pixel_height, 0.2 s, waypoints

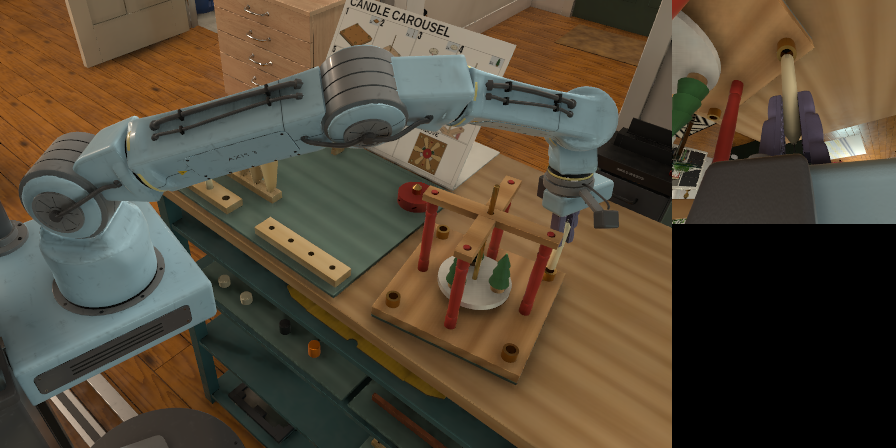R 355 594 663, 8 98 -15, 89 0 46, 12. Base. Camera 710, 1 65 76, 100 -1 0

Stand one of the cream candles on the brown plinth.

R558238112500500500488
